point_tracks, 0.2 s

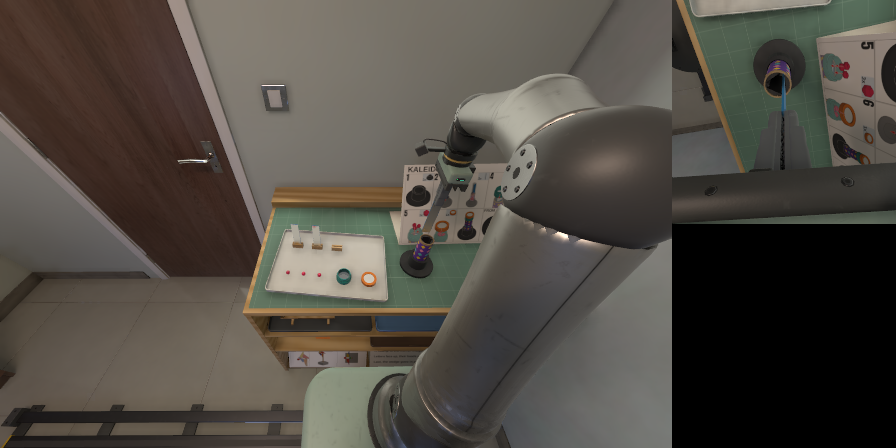R 282 -65 613, 0 69 72, 9 -72 69, 1. Camera 690, 0 -69 -72
0: (455.2, 160.1, 0.527)
1: (439.0, 201.9, 0.606)
2: (437.3, 197.0, 0.620)

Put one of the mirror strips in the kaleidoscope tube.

0: (457.2, 164.4, 0.533)
1: (441.1, 205.1, 0.613)
2: (439.4, 200.3, 0.627)
